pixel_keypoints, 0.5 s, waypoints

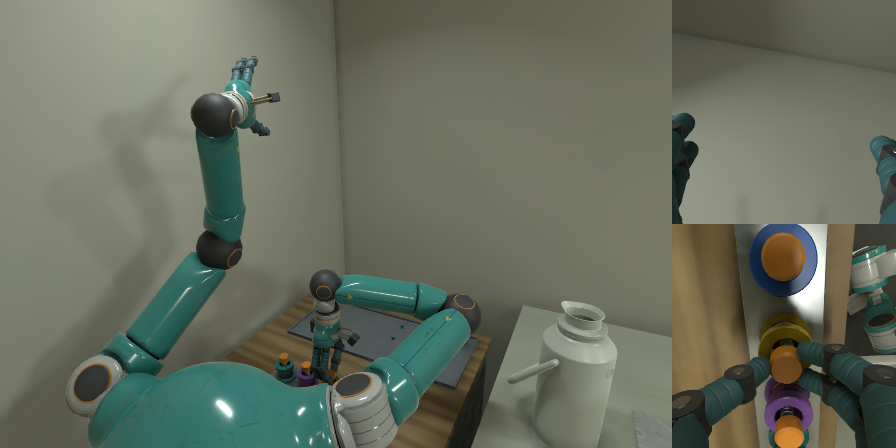R -14 360 1006, 4 95 32, -51 30 -80, 18, tips 0 -18 145, 12 18 146, -12 17 146. L -171 -273 892, 12 -40 91, 18 91 38, 126, tips 0 75 145, 12 -74 147, -12 -74 147. Base. Camera 756, -5 -94 -33

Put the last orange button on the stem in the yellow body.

R491647495496705493489716499t500502500i500499500m500498500 L402322500 B500500500
